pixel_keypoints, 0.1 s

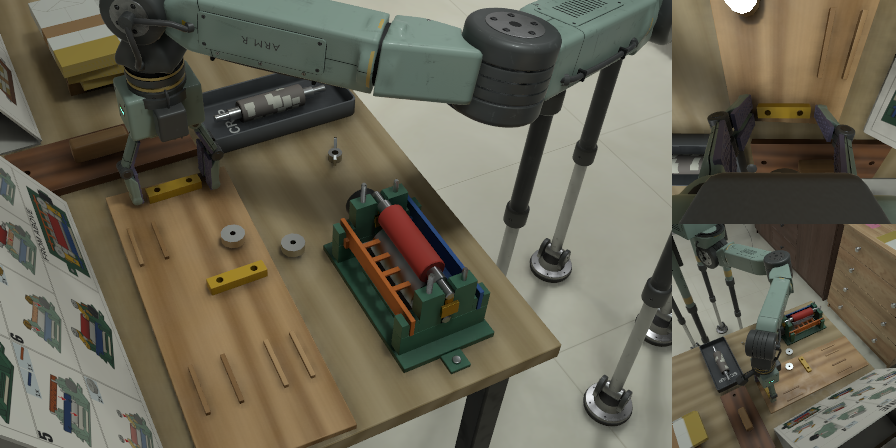R -196 -52 1031, -2 70 72, -90 31 -32, 78. Camera 1514, 2 -70 -72

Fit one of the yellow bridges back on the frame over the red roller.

R324316499367421496305449503
